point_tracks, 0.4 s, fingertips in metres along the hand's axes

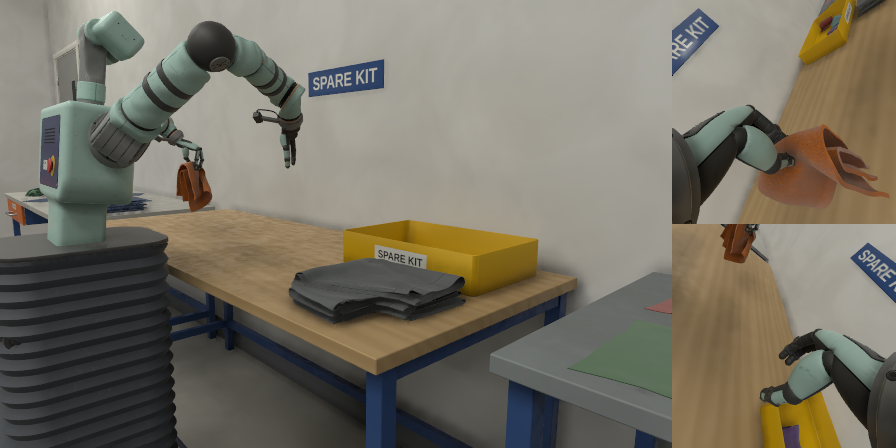R -128 -168 1331, 1 97 25, 1 -25 97, 47, tips 13 10 105, 18 69 105, 4 69 105. L -522 -211 1823, 15 97 20, -99 15 -2, 0, tips 5 -27 104, 18 -37 104, 3 -43 108. Base. Camera 349, 0 -99 -16
0: (286.5, 116.3, 1.301)
1: (286.6, 162.9, 1.299)
2: (289.1, 159.9, 1.363)
3 thumb: (0.013, 0.010, 0.105)
4 index: (0.018, 0.069, 0.105)
5 middle: (0.004, 0.069, 0.105)
10: (188.2, 134.1, 1.799)
11: (192.1, 166.9, 1.823)
12: (197.5, 166.1, 1.823)
13 thumb: (0.005, -0.027, 0.104)
14 index: (0.018, -0.037, 0.104)
15 middle: (0.003, -0.043, 0.108)
base: (0.000, 0.000, 0.000)

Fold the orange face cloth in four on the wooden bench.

0: (286.5, 116.3, 1.301)
1: (286.6, 163.0, 1.299)
2: (289.1, 159.9, 1.363)
3 thumb: (0.013, 0.009, 0.105)
10: (203.2, 135.7, 1.753)
11: (207.6, 169.3, 1.775)
12: (212.9, 168.4, 1.773)
13 thumb: (0.016, -0.061, 0.087)
14 index: (0.014, -0.017, 0.091)
15 middle: (0.005, -0.027, 0.098)
